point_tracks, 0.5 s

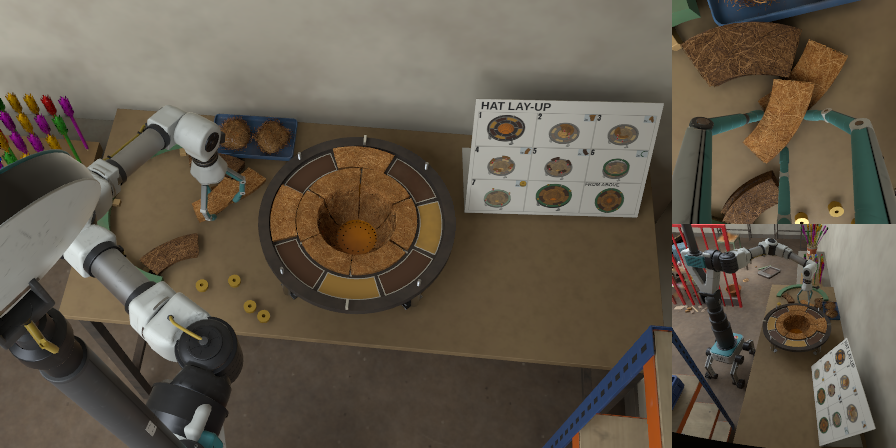R -290 -54 1999, 3 47 88, 69 63 -36, 67, tips 0 -41 199, 34 20 199, -34 21 199. Base. Camera 1748, -2 -47 -88
0: (210.5, 175.6, 1.894)
1: (207.2, 190.2, 2.015)
2: (229.5, 212.1, 1.983)
3: (0.000, -0.041, 0.199)
4: (0.034, 0.020, 0.199)
5: (-0.034, 0.021, 0.199)
base: (0.000, 0.000, 0.000)

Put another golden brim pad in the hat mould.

0: (216.0, 166.7, 1.811)
1: (215.8, 183.3, 1.931)
2: (232.3, 203.7, 1.903)
3: (0.000, -0.036, 0.199)
4: (0.031, 0.017, 0.199)
5: (-0.030, 0.016, 0.199)
